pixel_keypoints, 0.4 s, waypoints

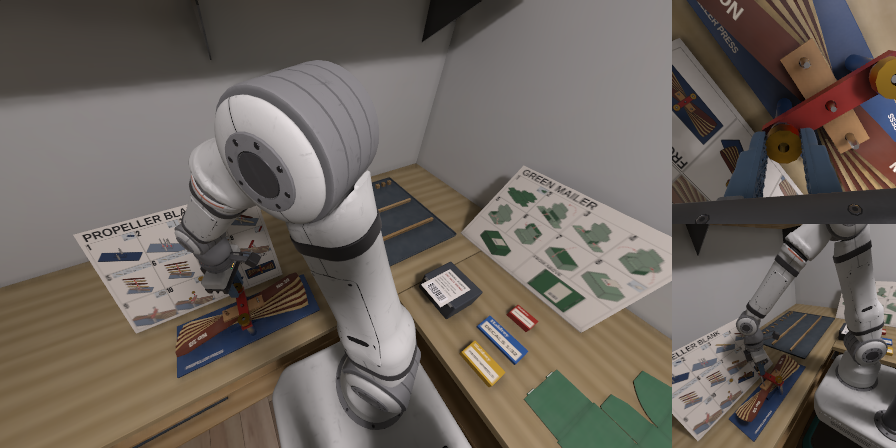R -270 172 606, -1 70 72, -3 72 -70, 26. Base. Camera 660, 0 -70 -71

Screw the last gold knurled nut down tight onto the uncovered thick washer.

R385554502402588486398598516 B500500500
